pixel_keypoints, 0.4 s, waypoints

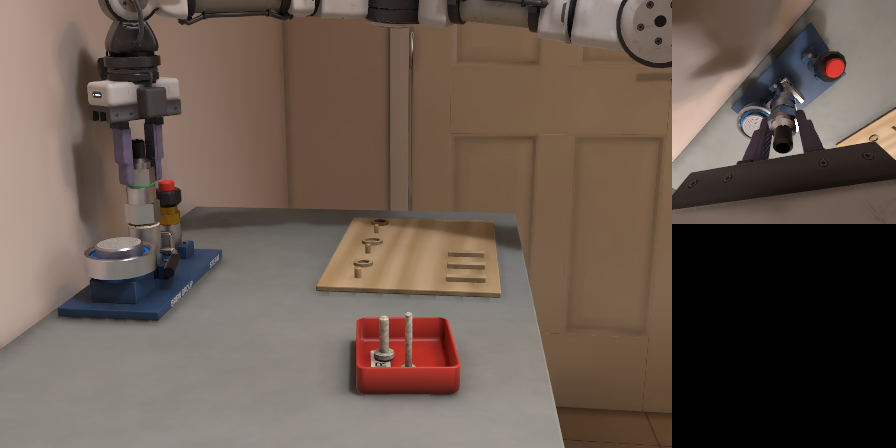R -257 -67 1054, 1 97 25, 64 -20 74, 34. Base. Camera 360, -2 -97 -26

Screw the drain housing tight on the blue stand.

R300285503298423521314422483 B500500500
